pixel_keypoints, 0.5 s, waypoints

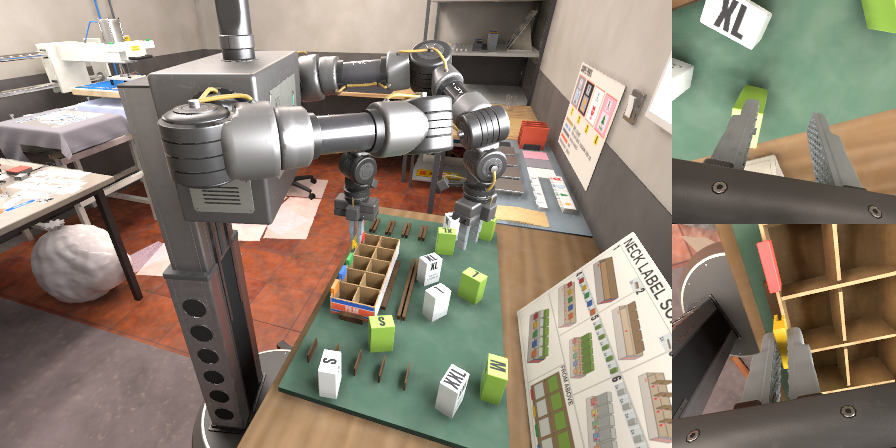R 55 37 1006, 1 86 51, 94 16 -29, 8. L 329 41 905, 1 86 51, 76 -34 55, 42. Base. Camera 648, -1 -86 -51

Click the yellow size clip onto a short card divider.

R520465501515521500522523503 L639459500
